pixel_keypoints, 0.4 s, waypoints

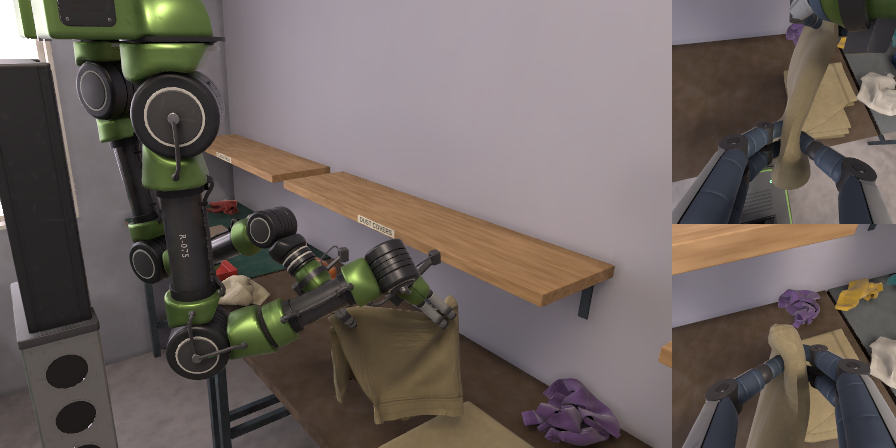R 210 182 1059, 64 59 49, 39 31 -87, 4, tips 0 -5 142, 12 16 146, -12 15 145. L 23 186 1045, 56 71 44, 30 32 -90, 3, tips 0 18 144, 12 -2 146, -12 -1 146. Base. Camera 1607, 0 -94 -33

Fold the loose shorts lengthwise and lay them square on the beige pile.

R568584501600629499605635504t500515491i500483493m500485494 L476577501512640504509634498t500478490i500517491m500517491 B508436535
